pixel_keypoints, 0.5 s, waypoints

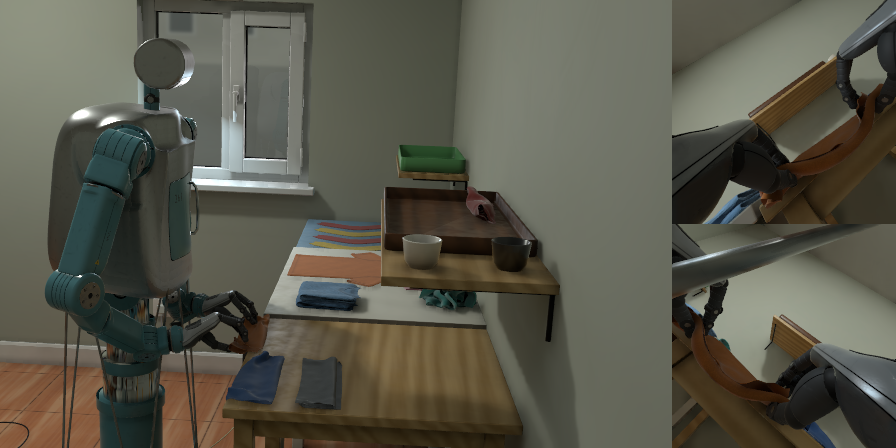R -233 285 1999, 83 49 27, 53 -85 -8, 17, tips 15 29 124, 21 59 125, 4 62 125. L -224 256 2158, 79 60 -14, -53 78 33, 0, tips 13 -39 125, 17 -52 126, 5 -51 126. Base. Camera 710, 4 -98 -21

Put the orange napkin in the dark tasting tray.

R360641500401681500405671500t500509500i500490500m500490500 Lt504476490i503517493m500507496
